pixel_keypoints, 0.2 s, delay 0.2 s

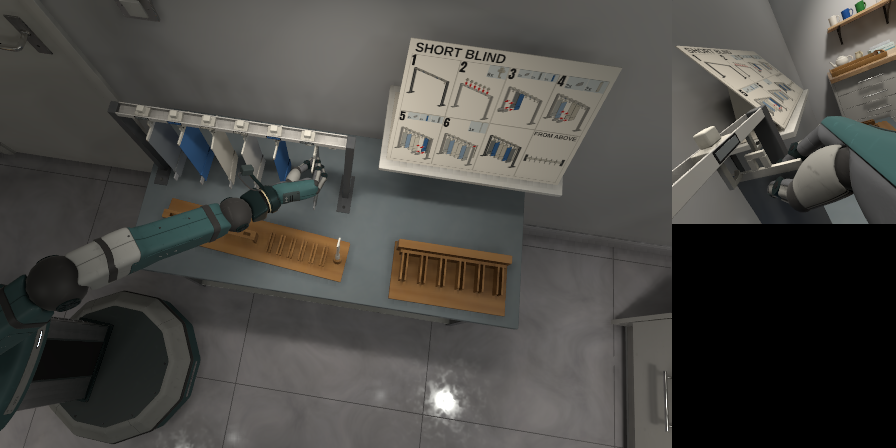R -53 -150 1113, 30 -73 61, 95 28 -14, 0, tips 15 43 123, 21 51 125, 4 52 125. Base. Camera 1316, 1 -27 -96

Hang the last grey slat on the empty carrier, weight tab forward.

R461447509474393505481396506t505539475i497470481m501485491 B500500500
